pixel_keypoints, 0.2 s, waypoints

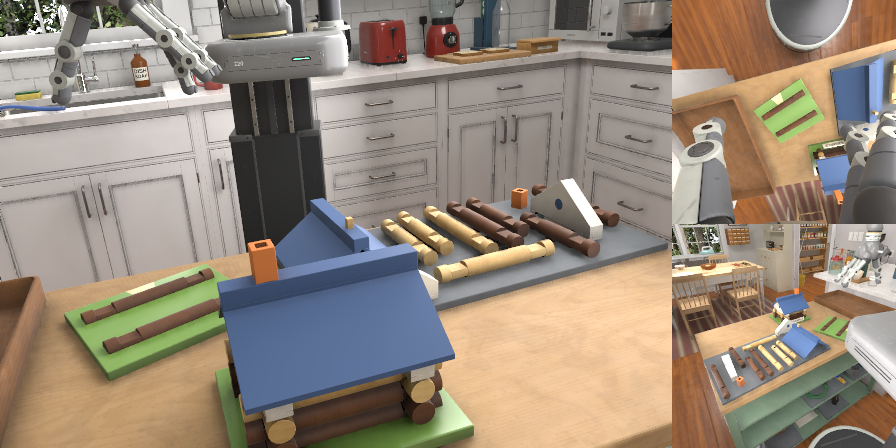R -301 -199 815, 7 93 36, 100 -8 -1, 152, tips 0 -93 176, 30 121 160, 0 90 178, -30 121 160. Base. Camera 410, -7 -93 -36

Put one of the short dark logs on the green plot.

R340167502308306502402295502t500520500i500504496m500475500r500504496 B500500500
